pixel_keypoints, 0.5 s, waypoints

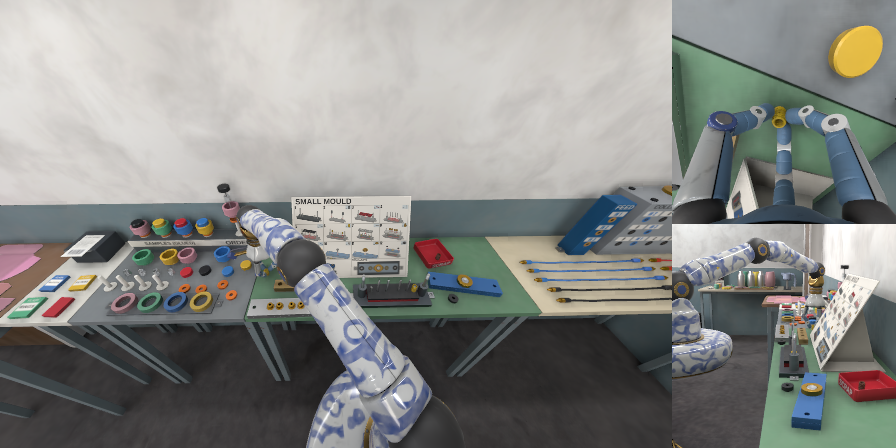R -265 172 848, 0 77 64, 12 -64 76, 15, tips 0 -21 147, 10 5 144, -12 7 145. Base. Camera 702, 0 -76 -65

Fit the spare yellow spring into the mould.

R423530493428567500430561487t500501499i494497498m506497498 B500500500
